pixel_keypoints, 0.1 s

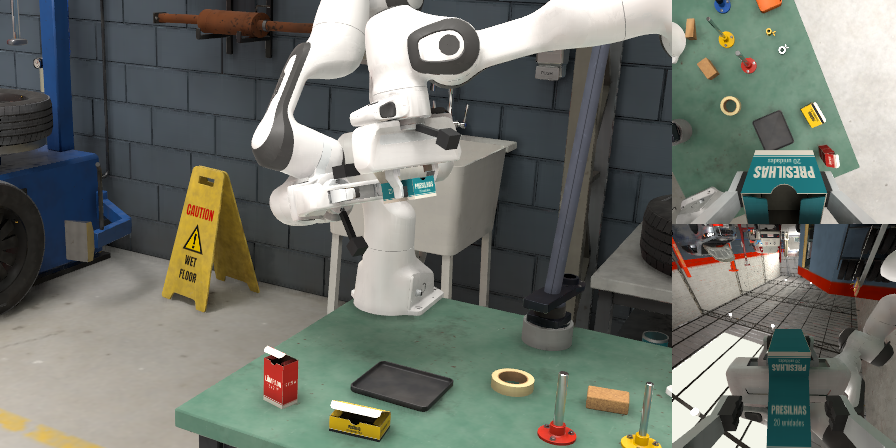R 60 -57 1519, 57 -7 -82, 81 -14 58, 69. L 126 -57 1438, 16 99 3, -79 14 -59, 46. Camera 1525, 3 -96 -28

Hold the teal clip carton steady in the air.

R497459496517453496559444496 L562327498560441499586435494
